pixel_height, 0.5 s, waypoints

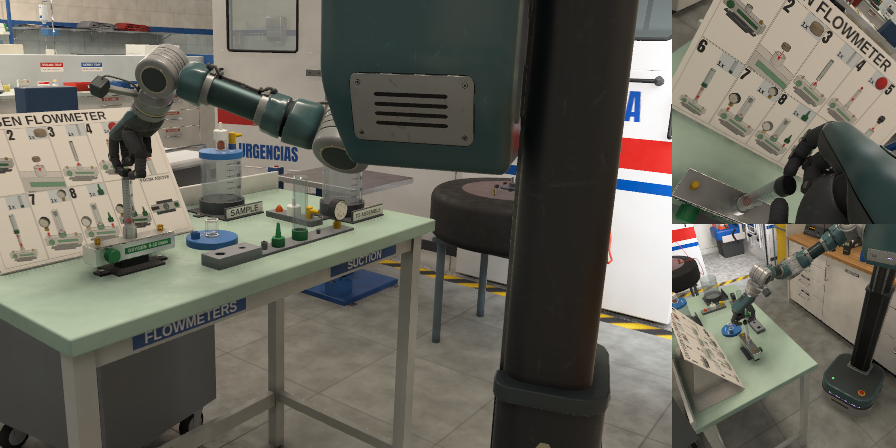R -367 233 1192, -1 100 -1, -69 0 72, 12, tips 17 27 107, 18 64 107, 7 44 64, -10 43 56, -22 41 51. Base. Camera 395, 1 25 97, 100 -2 0

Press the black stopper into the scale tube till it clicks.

R127170178500500500503t500498500i499503500m500499510r500498507l500498507
